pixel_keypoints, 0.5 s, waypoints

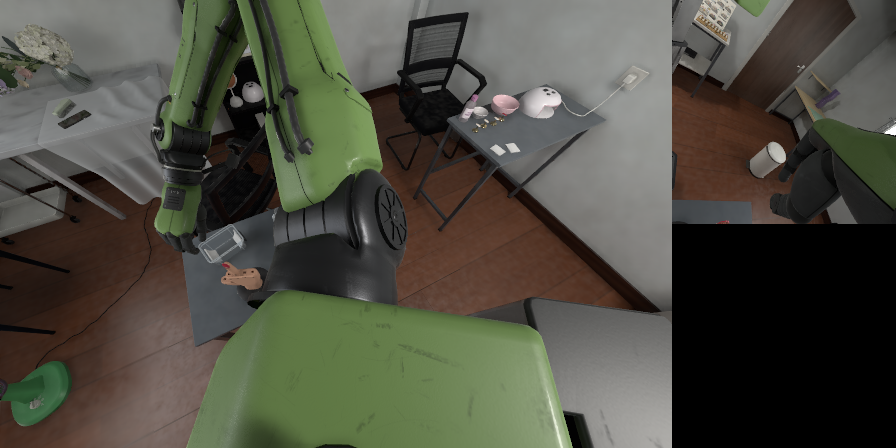R -300 42 489, -17 62 76, -8 76 -64, 7, tips 15 31 124, 15 63 126, 6 44 74, -10 40 66. Base. Head -82 60. Camera 1561, 0 -49 -87

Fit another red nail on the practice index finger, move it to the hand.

R399420798420480708410489703t500500500i500500500m500500500r500500500 B500500500 E501500
